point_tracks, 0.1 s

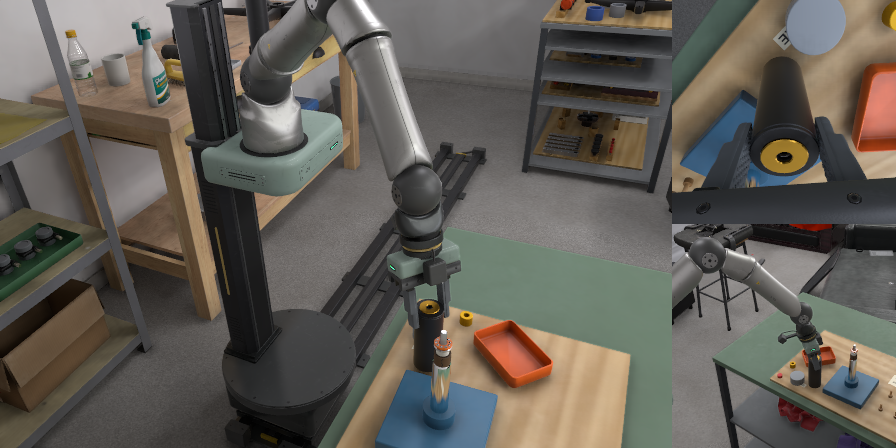R 157 153 987, 14 92 37, 91 -26 31, 48. Base. Camera 801, -5 -84 -54
0: (421.5, 249.3, 0.943)
1: (410.1, 319.9, 0.976)
2: (445.0, 307.3, 0.998)
base: (0.000, 0.000, 0.000)

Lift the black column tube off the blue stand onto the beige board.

0: (421.4, 250.8, 0.945)
1: (412.6, 320.3, 0.980)
2: (442.4, 309.5, 0.998)
